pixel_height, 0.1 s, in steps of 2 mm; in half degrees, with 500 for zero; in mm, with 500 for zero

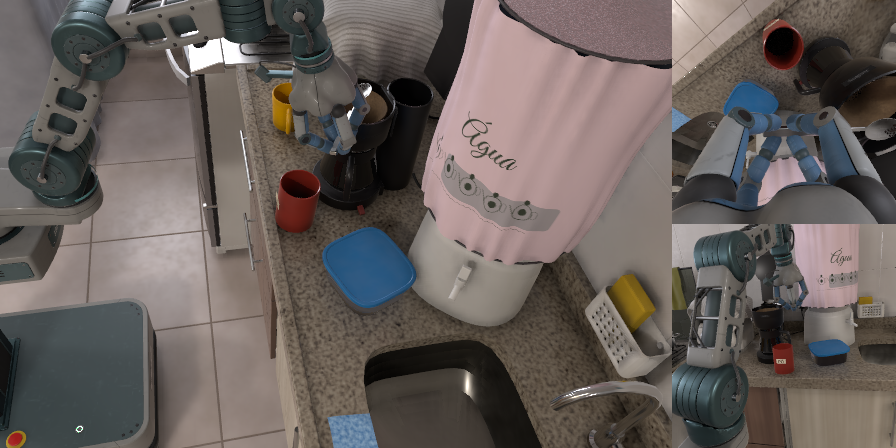R 66 647 720, 30 95 2, 85 -28 44, 17, tips 0 -18 156, 18 0 156, 0 18 156, -18 0 156. Camera 1803, 7 77 64, 100 -10 0

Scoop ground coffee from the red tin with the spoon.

R348140579495486488485t499521488i466501476m496462471r541501466
